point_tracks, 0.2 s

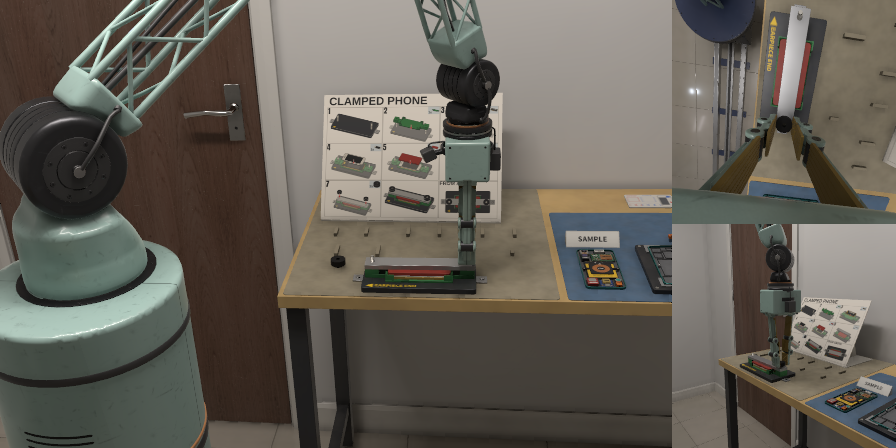R 257 48 1585, 6 91 42, 14 -42 89, 30. Base. Camera 801, -6 -90 -42
0: (466.1, 191.3, 1.534)
1: (465.8, 253.3, 1.562)
2: (465.6, 241.8, 1.607)
base: (0.000, 0.000, 0.000)

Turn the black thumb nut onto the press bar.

0: (466.1, 191.2, 1.534)
1: (462.0, 251.9, 1.568)
2: (469.3, 243.1, 1.601)
